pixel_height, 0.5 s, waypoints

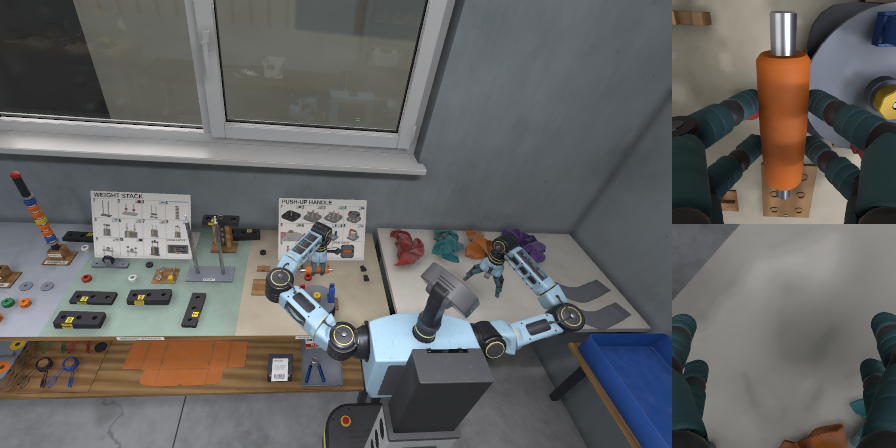R 708 1029 939, 0 100 -1, -81 1 59, 112, tips 19 -66 131, 19 66 131, -19 66 131, -19 -66 131. L 34 1126 1042, -1 100 1, 10 1 -100, 26, tips 19 20 130, 19 -21 131, -19 -21 131, -19 21 131. Base. Camera 1236, 7 64 77, 99 -10 0

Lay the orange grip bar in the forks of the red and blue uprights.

R482283207500500500500t500500500i500500500m500500500r500500500 L318280151498496500485t500484494i500525489m500527488r500476490 B500500500
